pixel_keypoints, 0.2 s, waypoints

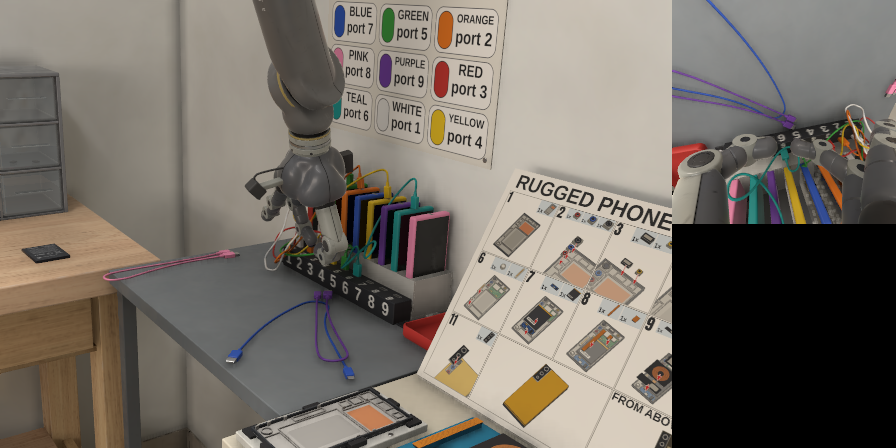R -30 38 1168, 3 83 55, -46 -48 75, 15, tips 0 -20 158, 30 119 162, 0 18 160, -30 125 157. Base. Camera 473, 4 -96 -29

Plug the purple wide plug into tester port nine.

R490493524500584538484573528t500500500i500506494m500500500r500500500 B500500499
